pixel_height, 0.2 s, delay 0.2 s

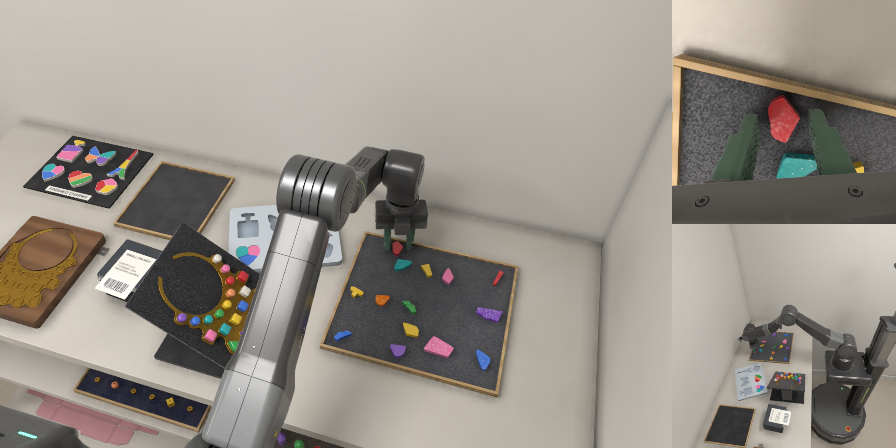R 126 1055 923, 0 100 0, 100 0 1, 38. Base. Camera 1084, -1 73 68, 100 2 0

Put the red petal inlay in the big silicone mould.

R397244025501500500500 B500500500
